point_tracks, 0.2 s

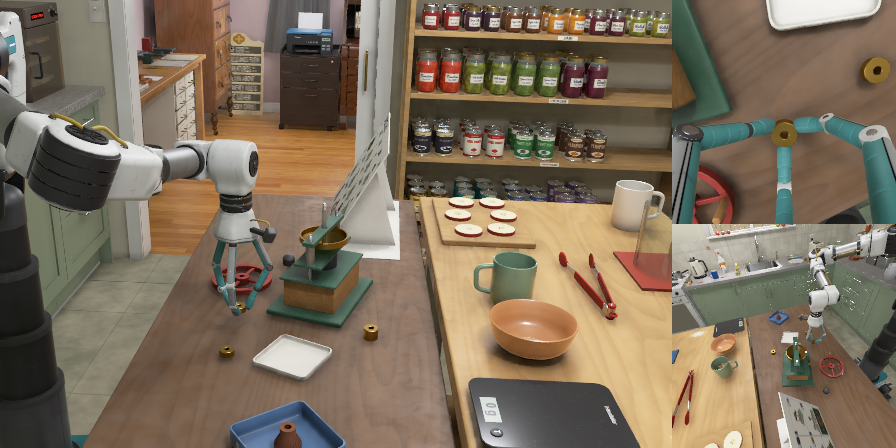R -188 159 1378, -2 93 37, -91 13 -38, 21, tips 0 -16 199, 15 9 199, -15 9 199. Base. Camera 700, 3 -93 -37
0: (236.4, 248.2, 1.334)
1: (248.2, 303.0, 1.386)
2: (227.7, 306.6, 1.370)
3: (0.000, -0.016, 0.199)
4: (0.015, 0.009, 0.199)
5: (-0.015, 0.009, 0.199)
base: (0.000, 0.000, 0.000)

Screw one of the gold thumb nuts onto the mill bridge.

0: (238.3, 213.4, 1.313)
1: (246.3, 271.0, 1.362)
2: (233.0, 273.3, 1.352)
3: (0.000, -0.002, 0.194)
4: (-0.005, -0.004, 0.191)
5: (0.005, -0.003, 0.191)
